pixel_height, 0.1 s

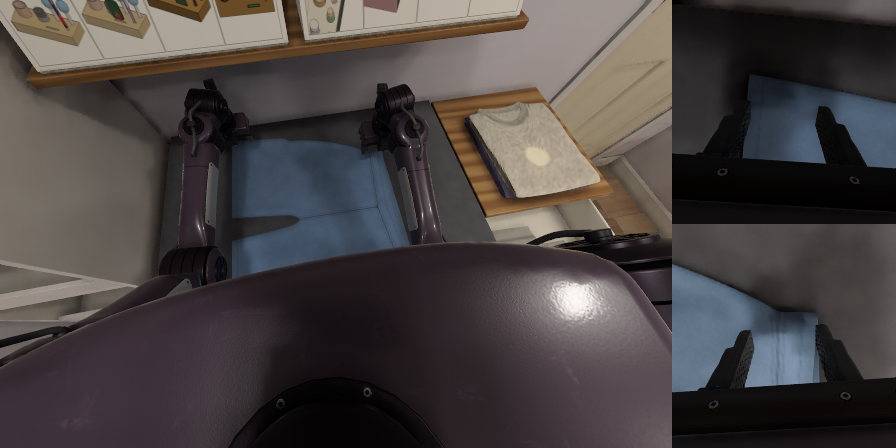R 116 569 487, -5 96 26, 98 0 19, 55. L -300 569 521, -8 92 39, 98 0 19, 58. Base. Camera 775, 0 92 39, 100 0 0

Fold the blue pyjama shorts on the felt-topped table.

R373147205498500500500 L238136206498500499497 B500500500
